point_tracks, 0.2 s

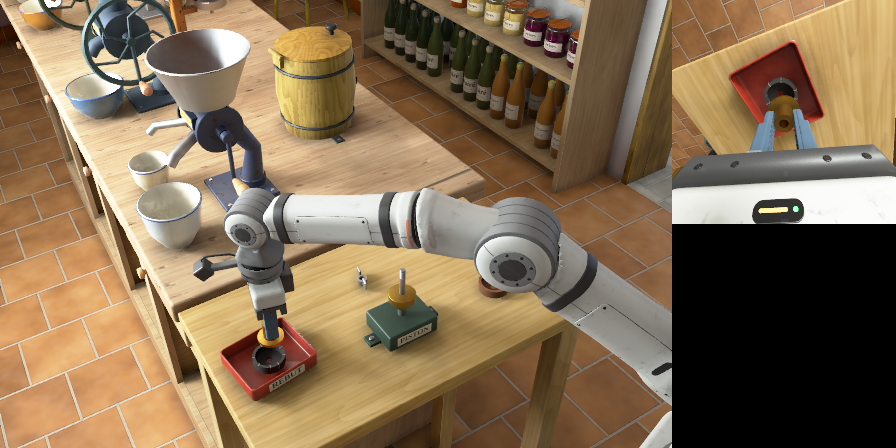R -108 165 1169, 5 78 63, -28 -60 75, 23. Camera 946, -4 -78 -63
0: (260.8, 270.2, 1.093)
1: (271.7, 333.3, 1.153)
2: (266.3, 315.0, 1.185)

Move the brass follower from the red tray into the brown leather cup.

0: (285.0, 248.1, 1.111)
1: (293.0, 309.9, 1.174)
2: (288.1, 295.8, 1.200)
